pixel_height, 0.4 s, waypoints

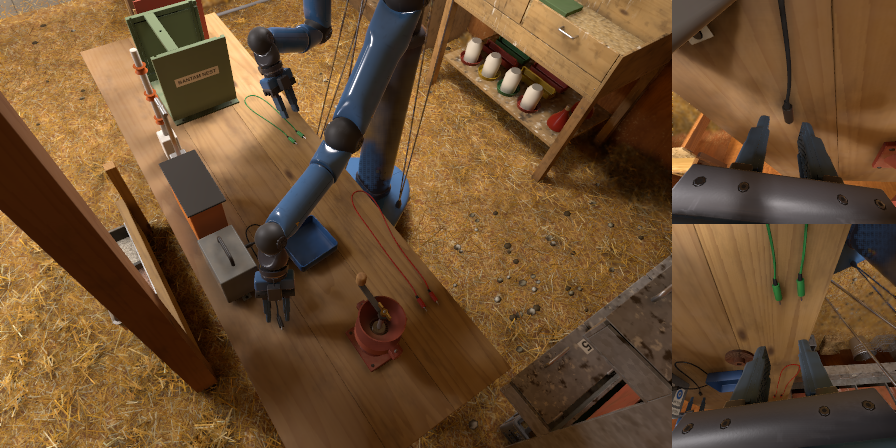R -107 967 1058, 36 87 -35, 70 0 72, 36. L -104 1061 413, 5 87 -49, 100 0 9, 36. Base. Camera 1102, 3 84 55, 100 -4 0

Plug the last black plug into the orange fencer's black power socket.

R289110136 L278318015 B500500500
